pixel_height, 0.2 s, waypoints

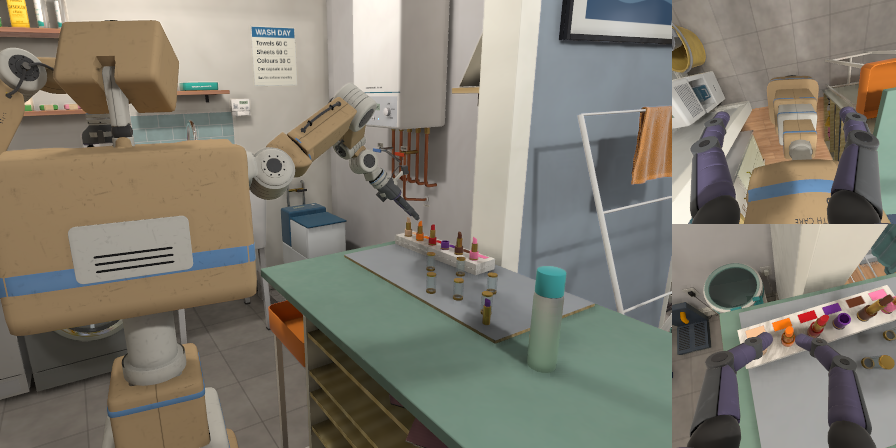R 230 375 1406, 66 73 17, 22 3 -97, 26, tips 0 -22 146, 0 21 147. L -610 216 1229, 0 100 0, 93 0 36, 126, tips 0 75 146, 0 -74 147. Base. Camera 501, -1 27 96, 100 2 0

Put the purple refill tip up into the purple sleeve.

R418218123502517506501t500499500i500500500 L108180285500500500500 B500500500
